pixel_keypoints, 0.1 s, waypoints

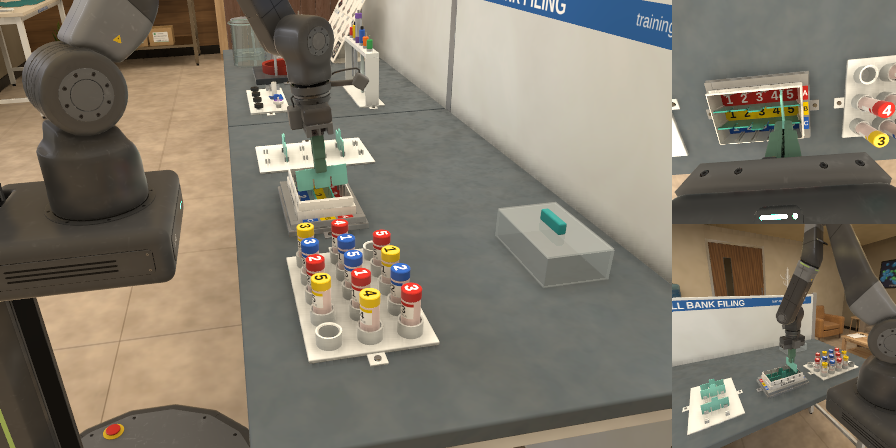R -29 -108 1070, 10 88 46, 18 44 -88, 1. Base. Camera 502, -3 -89 -46

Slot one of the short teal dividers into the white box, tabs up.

R476325505482417502483422507 B500499500
